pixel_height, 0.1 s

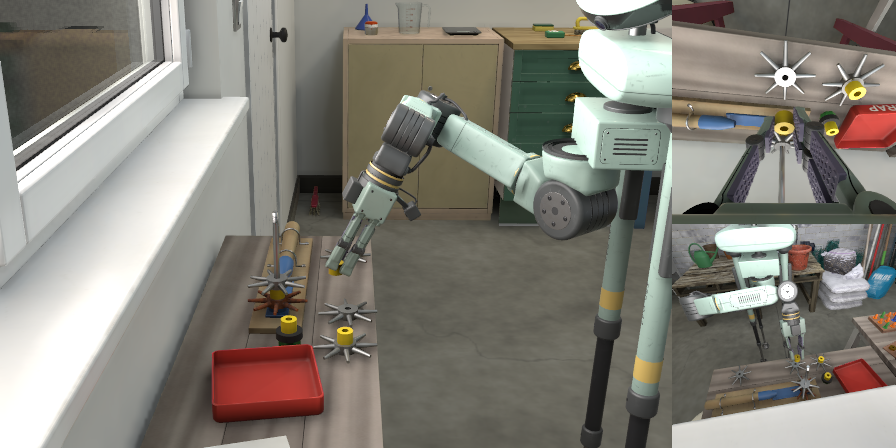R 8 535 1279, -44 90 -4, 9 0 -100, 23. Base. Camera 644, 0 35 94, 100 0 0

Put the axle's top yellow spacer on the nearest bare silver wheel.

R349279069500500499494
